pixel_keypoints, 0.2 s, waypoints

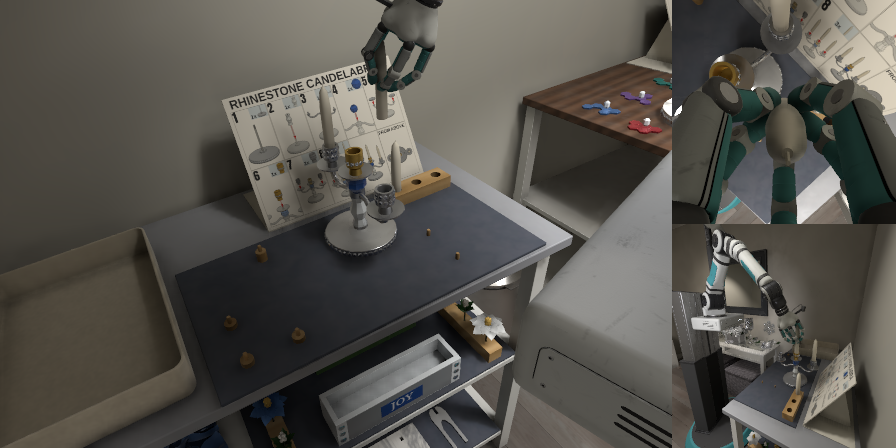R 85 -265 828, -37 65 66, 88 3 47, 19, tips 0 -18 146, 17 -5 146, 10 13 147, -11 15 146, -15 -5 146. Base. Camera 1437, -10 -80 -59

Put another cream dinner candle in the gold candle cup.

R556185451520283462533286453t500512494i482505489m488484488r511485490l517506489 B500500500
